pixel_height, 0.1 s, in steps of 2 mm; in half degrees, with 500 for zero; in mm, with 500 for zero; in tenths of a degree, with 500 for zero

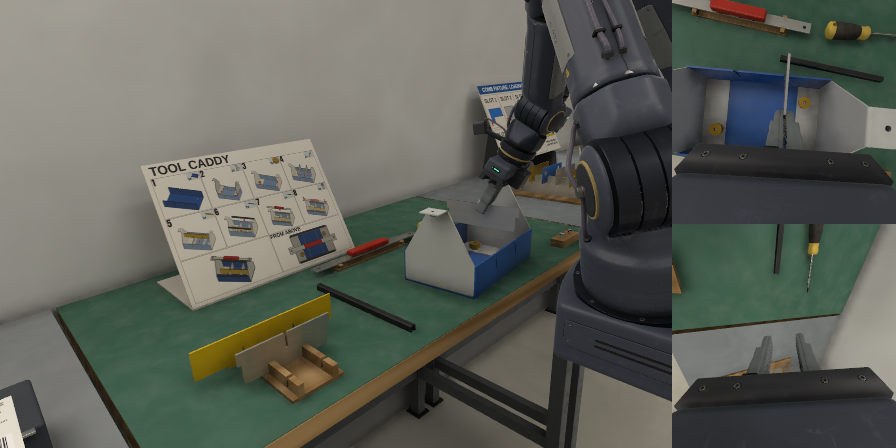R 463 185 1161, -21 86 46, -73 -45 51, 31. L 297 278 946, -35 88 31, 68 0 74, 2. Base. Camera 1253, -2 30 95, 100 6 0

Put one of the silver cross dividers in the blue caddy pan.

R524143534 L482209483500500500498
